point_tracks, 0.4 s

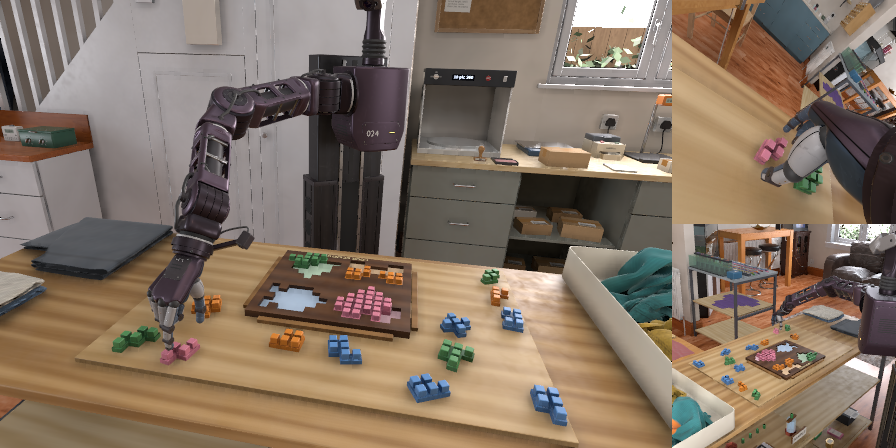R -240 168 627, -3 93 36, -33 33 -88, 40, tips 13 4 104, 12 75 106, 6 37 62, -8 33 55, -18 32 50. Base. Camera 444, 3 -93 -36
0: (175.1, 260.8, 0.583)
1: (196.3, 318.2, 0.653)
2: (171.2, 339.6, 0.600)
3: (0.013, 0.004, 0.104)
4: (0.012, 0.075, 0.106)
5: (0.006, 0.037, 0.062)
6: (-0.008, 0.033, 0.055)
7: (-0.018, 0.032, 0.050)
base: (0.000, 0.000, 0.000)

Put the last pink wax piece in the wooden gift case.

0: (176.2, 263.0, 0.584)
1: (196.9, 320.0, 0.654)
2: (171.8, 341.5, 0.601)
4: (0.012, 0.076, 0.106)
5: (0.006, 0.036, 0.061)
7: (-0.017, 0.032, 0.049)
